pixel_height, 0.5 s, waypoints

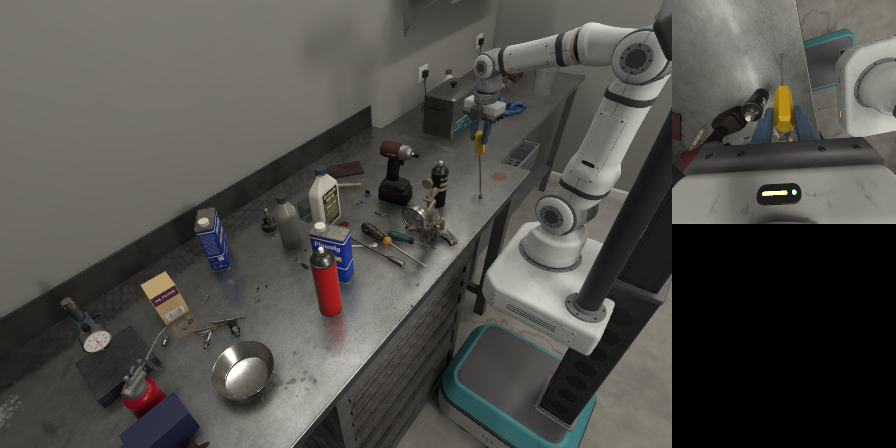R 392 577 1058, 1 100 2, 61 1 -79, 29. Base. Camera 853, -6 64 77, 100 10 0

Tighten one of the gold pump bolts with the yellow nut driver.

R478141263500500500498
